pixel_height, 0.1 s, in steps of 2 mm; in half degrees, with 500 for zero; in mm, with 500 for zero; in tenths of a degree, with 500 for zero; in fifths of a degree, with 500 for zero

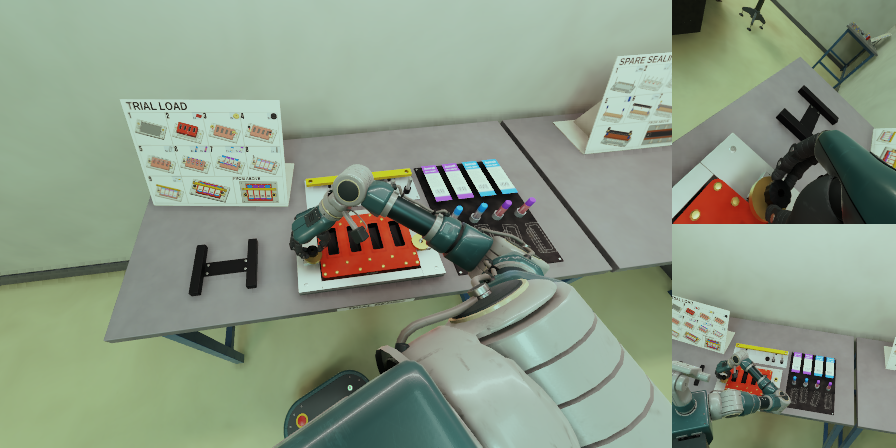R -61 595 319, 0 100 0, -96 0 -27, 22, tips 15 28 124, 24 64 125, 7 64 126, -10 42 56, -22 42 51. Base. Head -30 56. Camera 1541, 0 83 56, 100 0 0

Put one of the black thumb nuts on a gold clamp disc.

R312249472500551500485t501520494i498490497m500490496r500500500l500500500 B500500500 E501499
